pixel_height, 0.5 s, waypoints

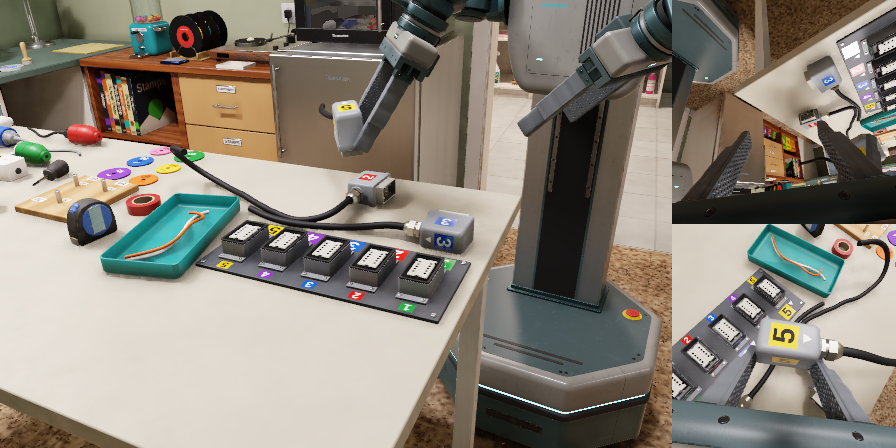R 27 271 874, -50 87 -1, -9 -4 99, 72. L 294 235 800, -41 70 58, -81 1 -58, 90. Camera 436, -2 44 90, 100 4 0

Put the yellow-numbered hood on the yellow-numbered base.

R261186107501560499490 L551116201
